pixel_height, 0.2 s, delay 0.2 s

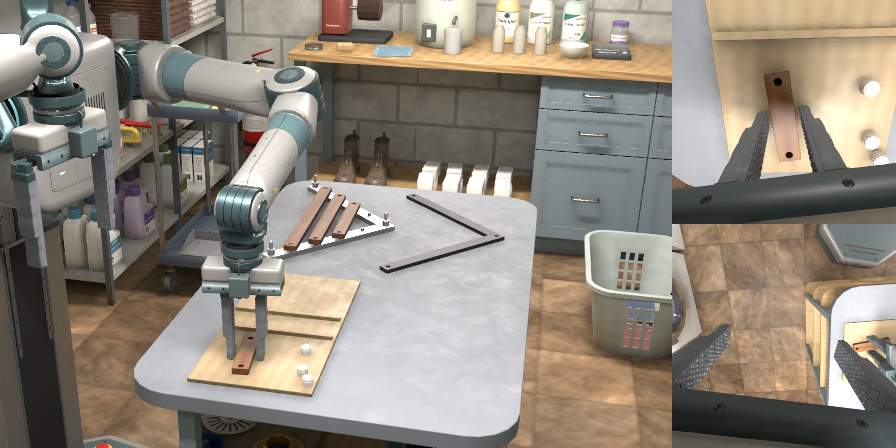R -349 491 1135, 0 100 0, 43 0 90, 128. L -146 794 1358, 0 100 0, 100 0 -9, 39. Base. Camera 815, 0 38 92, 100 -1 0

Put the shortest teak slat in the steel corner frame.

R072237323500500500500 L245350020500500500461 B500500500
